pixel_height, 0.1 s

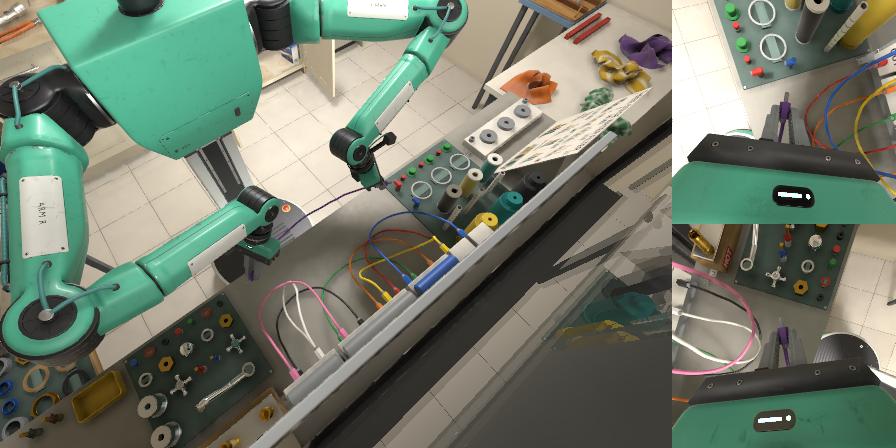R -216 756 242, -21 87 -45, -91 0 42, 15. L 130 750 515, 49 87 9, 20 0 -98, 15. Base. Camera 923, 0 89 45, 100 0 0

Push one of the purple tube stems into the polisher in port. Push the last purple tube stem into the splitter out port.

R261270189500480500485 L382184196500519500485 B500500500
